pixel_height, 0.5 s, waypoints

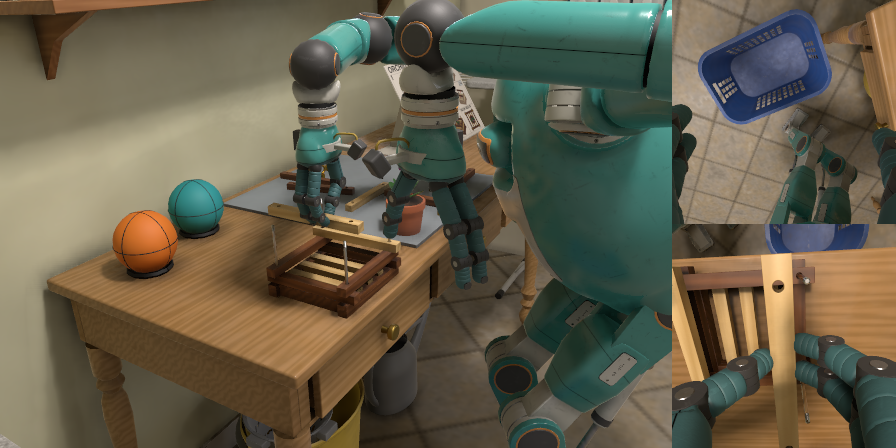R -37 354 891, 0 100 1, -55 1 -83, 12, tips 0 -15 145, 12 14 147, -12 14 147. L 91 295 621, 0 100 0, -50 0 87, 126, tips 0 75 145, 12 -74 147, -12 -74 147. Base. Camera 514, -2 39 92, 100 5 0

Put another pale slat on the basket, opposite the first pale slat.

R321215156499500501488t500523488i500481492m500481492 L427247219 B500500500
